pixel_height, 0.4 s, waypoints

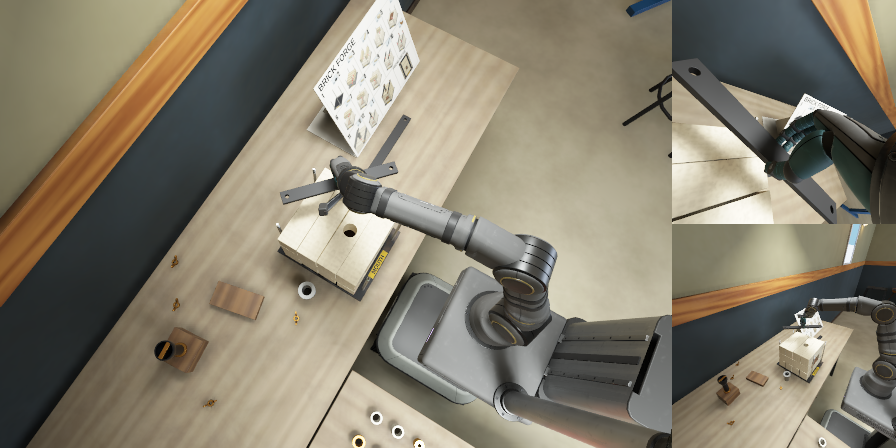R 11 939 370, 1 100 1, -27 -1 96, 25, tips 13 20 104, 19 56 106, 4 57 105. Base. Camera 1243, 0 96 27, 100 0 0

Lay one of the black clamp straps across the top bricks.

R339179305500500500485t502523493i499485495m500492496 B528534500
